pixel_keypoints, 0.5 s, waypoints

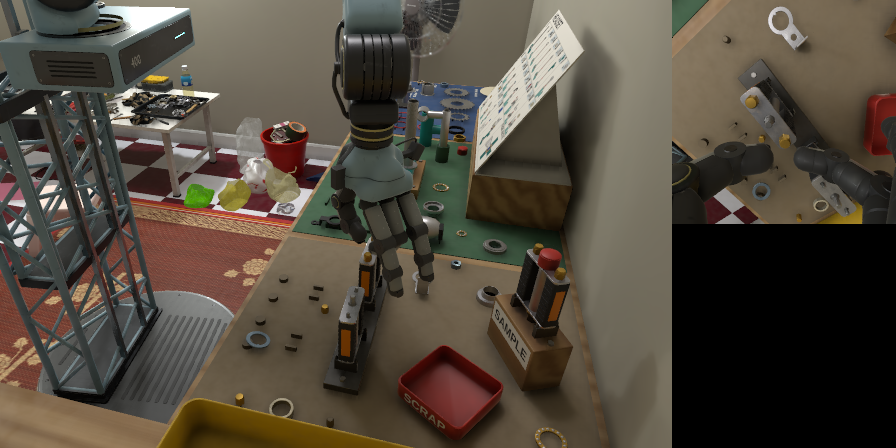R 49 33 796, 0 84 53, 57 44 -70, 18, tips 0 -22 158, 30 102 172, 0 19 160, -30 104 171. Base. Camera 1359, 0 -84 -54

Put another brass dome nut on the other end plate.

R517412485502513474529517500t500500500i500522485m500500500r500520486 B500500500
